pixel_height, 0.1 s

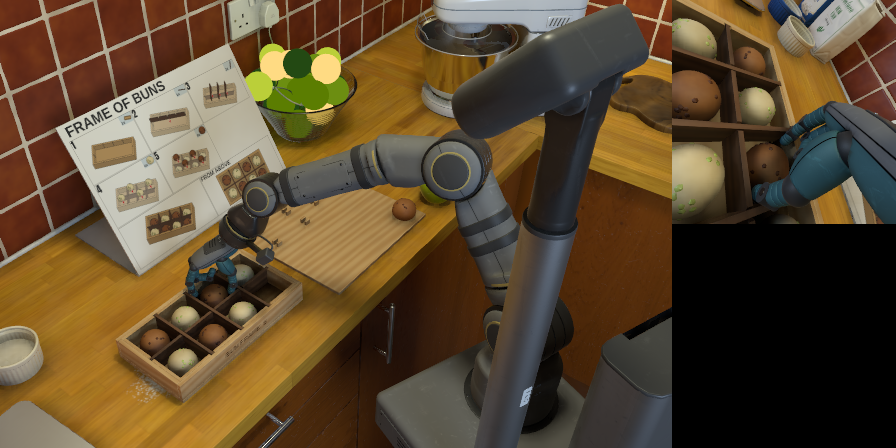R -213 885 898, 0 100 0, -99 0 -12, 33, tips 13 8 105, 13 70 106, 5 36 62. Base. Camera 927, 0 63 77, 100 0 0

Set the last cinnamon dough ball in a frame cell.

R223267079500500500505t500497500i500503500m500500500 B500500500
